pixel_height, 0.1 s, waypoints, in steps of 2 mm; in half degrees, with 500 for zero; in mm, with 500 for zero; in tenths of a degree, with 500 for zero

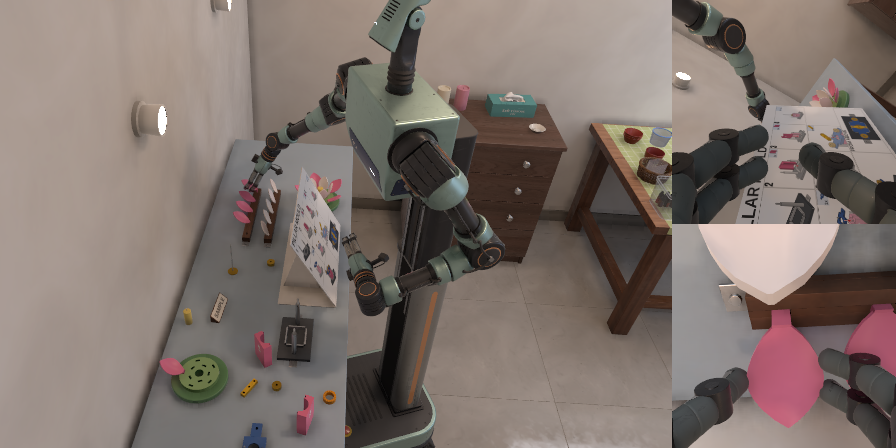R -279 1331 1846, -49 87 2, -4 0 -100, 45, tips 0 -32 145, 12 31 146, -12 31 147. L 106 1095 1234, -16 8 98, 48 88 1, 20, tips 0 19 145, 12 -18 147, -12 -18 146. Base. Camera 2192, 3 64 77, 100 -5 0

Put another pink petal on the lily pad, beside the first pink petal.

R249177447500501500486t500504499i500497500m500496499 L353243549500500500501t500499500i500500500m500500500 B500500500
